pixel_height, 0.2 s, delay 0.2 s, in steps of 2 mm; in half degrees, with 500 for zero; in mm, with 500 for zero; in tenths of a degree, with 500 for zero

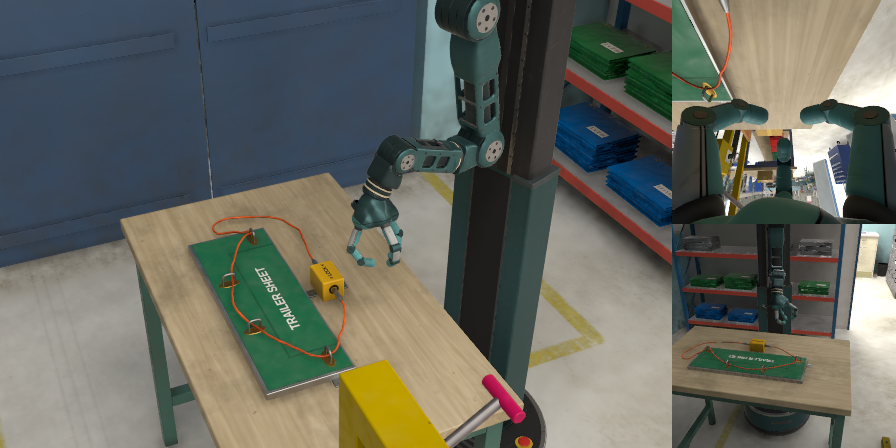R 105 1170 1581, 21 91 -35, 97 -23 -3, 41, tips 0 -28 137, 25 14 137, -25 14 137. Base. Camera 2148, 0 56 83, 100 0 0

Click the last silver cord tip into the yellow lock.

done
